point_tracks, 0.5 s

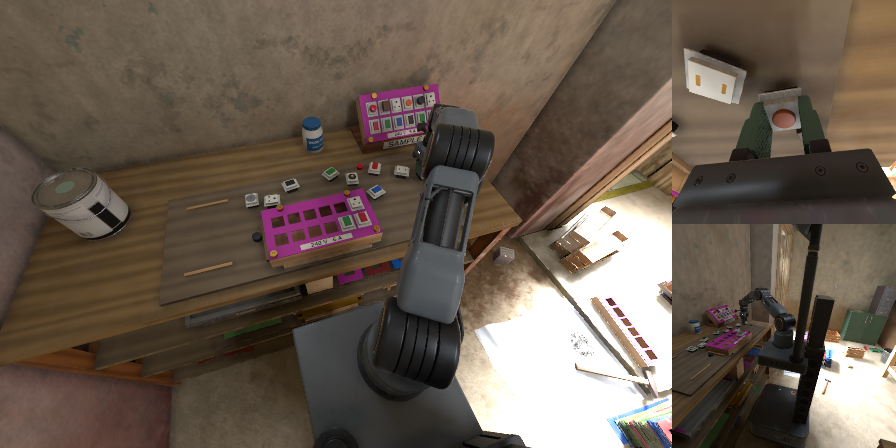R 297 -183 883, 0 58 82, 93 -30 21, 31. Base. Camera 677, 0 -57 -82
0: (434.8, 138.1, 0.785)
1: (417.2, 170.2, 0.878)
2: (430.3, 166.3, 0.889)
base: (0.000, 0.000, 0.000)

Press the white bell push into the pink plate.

0: (425.8, 125.6, 0.719)
1: (412.1, 160.4, 0.816)
2: (417.8, 158.8, 0.820)
